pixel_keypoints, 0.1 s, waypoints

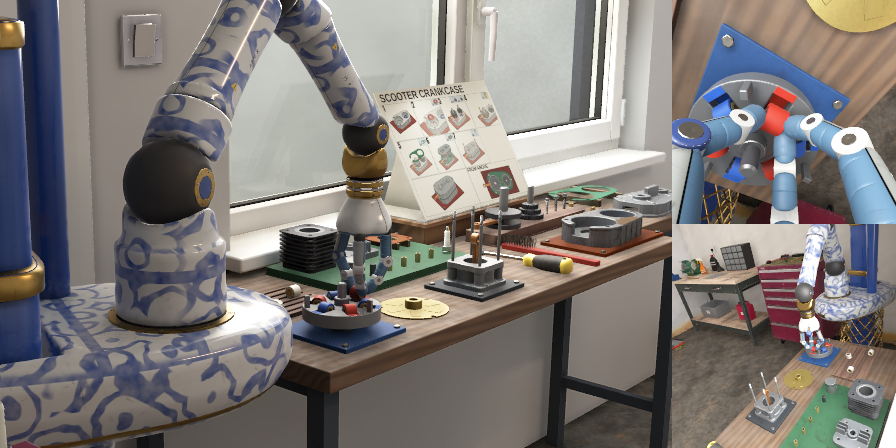R 43 100 1824, -1 98 22, 75 15 -64, 11, tips 0 -24 148, 7 5 146, -7 5 146. Base. Camera 567, 1 -98 -22

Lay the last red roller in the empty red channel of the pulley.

R527491500520595499530600503t500512496i494493496m506493495 B500500500
